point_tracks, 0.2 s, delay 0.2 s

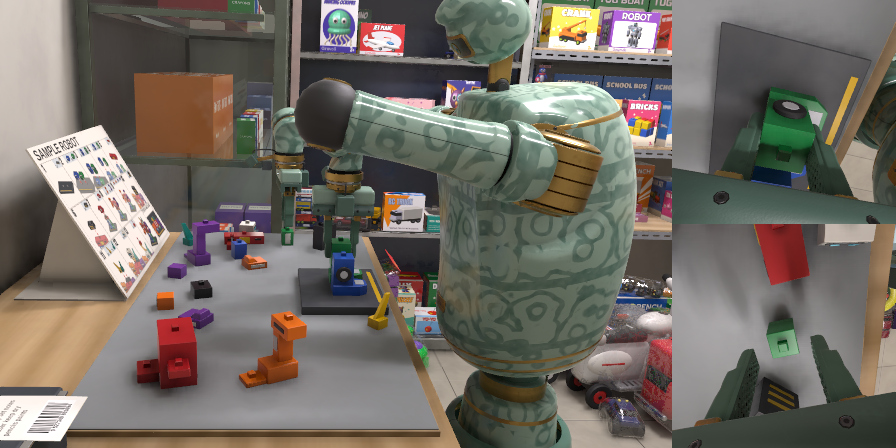R -113 -13 1395, -5 97 25, -19 -26 95, 47. L 8 50 1124, -5 97 25, 99 2 10, 35. Base. Camera 416, 5 -97 -25
0: (287.8, 166.5, 1.364)
1: (288.0, 221.1, 1.363)
2: (284.9, 213.9, 1.427)
10: (342.4, 187.2, 1.093)
11: (353.8, 250.0, 1.127)
12: (324.7, 249.6, 1.121)
base: (0.000, 0.000, 0.000)

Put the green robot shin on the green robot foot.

0: (287.8, 166.5, 1.364)
1: (288.1, 221.1, 1.363)
2: (284.9, 213.9, 1.427)
10: (342.1, 191.1, 1.095)
11: (344.2, 253.6, 1.127)
12: (333.6, 253.5, 1.124)
